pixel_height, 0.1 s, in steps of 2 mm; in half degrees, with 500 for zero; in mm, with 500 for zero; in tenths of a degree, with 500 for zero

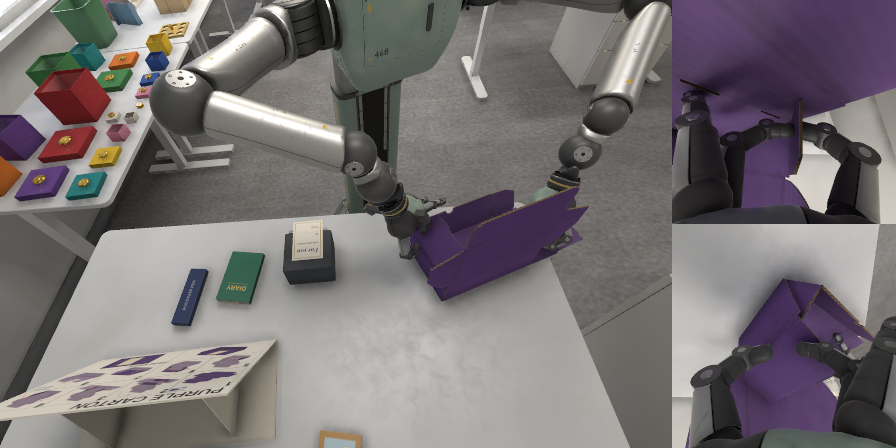R 124 667 411, 44 90 -1, 41 -19 89, 24, tips 0 -21 129, 23 103 129, 0 20 132, -23 103 129. L 397 745 428, -30 82 -48, 86 1 -51, 0, tips 0 21 126, 23 -91 139, 0 4 125, -23 -88 141. Base. Camera 1566, -9 81 58, 99 11 0

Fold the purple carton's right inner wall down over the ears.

R421239450484494501499t500500500i500501500m500499500r500500500 L528246403500501497500t500487494i500502501m500517488r500500500 B500500500
